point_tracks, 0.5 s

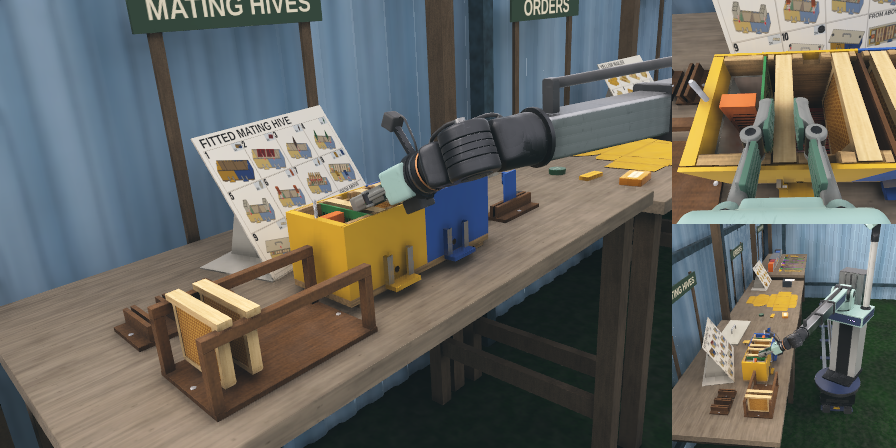R 49 -38 917, -56 26 79, 74 -27 61, 19. Camera 408, -10 -95 -31
0: (413.6, 176.8, 0.822)
1: (356.5, 203.2, 0.905)
2: (373.1, 197.3, 0.929)

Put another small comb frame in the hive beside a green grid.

0: (412.8, 169.0, 0.817)
1: (352.1, 197.5, 0.895)
2: (375.2, 189.6, 0.928)
